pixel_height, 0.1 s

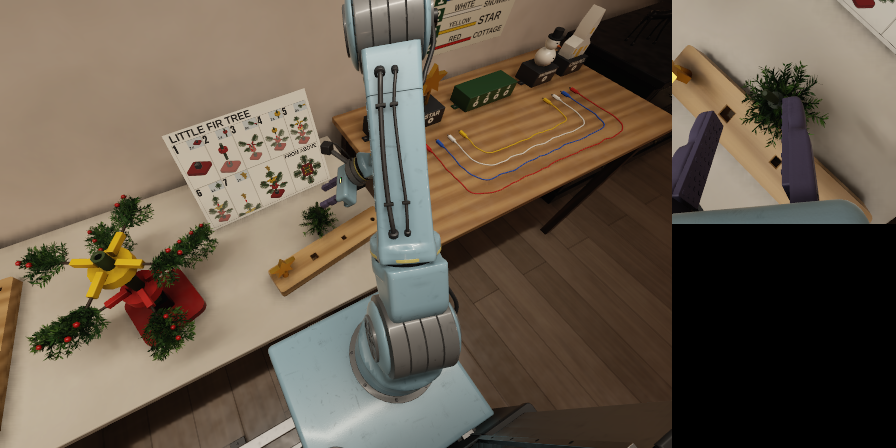R -24 614 516, -74 67 4, 5 0 100, 44. Base. Camera 811, 0 83 55, 100 0 0

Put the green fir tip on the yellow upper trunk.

R325189195500500500500 B500500500
